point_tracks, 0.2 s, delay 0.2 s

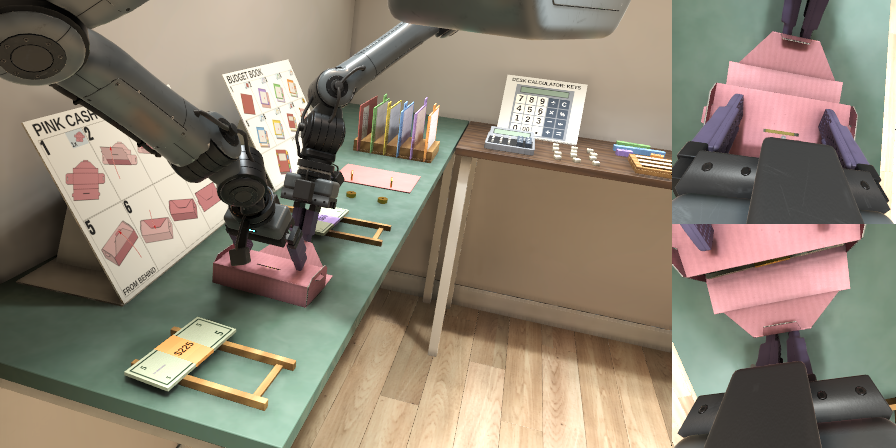R -68 33 1137, -21 98 5, -93 -21 30, 12. L -107 50 1031, 13 57 81, 93 21 -30, 92. Base. Camera 489, 9 -93 -37
0: (312.2, 177.9, 1.131)
1: (306.6, 242.6, 1.132)
2: (291.0, 238.8, 1.142)
10: (254.8, 211.3, 0.934)
11: (301.9, 260.0, 1.014)
12: (242.8, 245.3, 1.048)
base: (0.000, 0.000, 0.000)

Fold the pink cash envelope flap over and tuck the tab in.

0: (304.5, 183.7, 1.100)
1: (301.4, 249.8, 1.112)
2: (285.5, 246.0, 1.121)
10: (254.3, 216.7, 0.937)
11: (301.1, 265.2, 1.017)
12: (242.1, 250.5, 1.051)
